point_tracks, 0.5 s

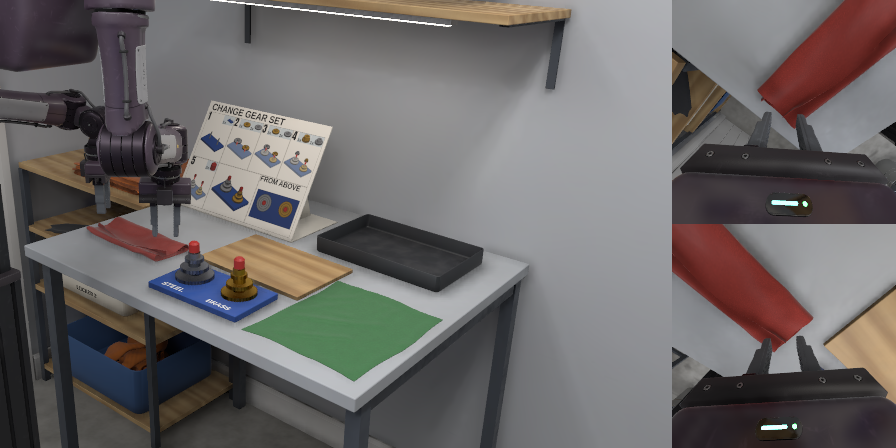R -386 15 1634, -8 93 36, 98 1 19, 35. L -569 -44 1765, -3 94 33, 6 33 -94, 35. Base. Camera 674, 5 -93 -36
0: (164.4, 179.1, 1.591)
1: (152.2, 229.3, 1.629)
2: (177.1, 229.6, 1.639)
10: (99.1, 157.1, 1.725)
11: (99.9, 208.4, 1.739)
12: (105.4, 201.4, 1.791)
base: (0.000, 0.000, 0.000)

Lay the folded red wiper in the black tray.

0: (165.9, 178.8, 1.588)
1: (155.2, 226.1, 1.641)
2: (175.9, 231.6, 1.624)
10: (98.5, 155.9, 1.727)
11: (106.7, 206.6, 1.744)
12: (99.4, 201.0, 1.787)
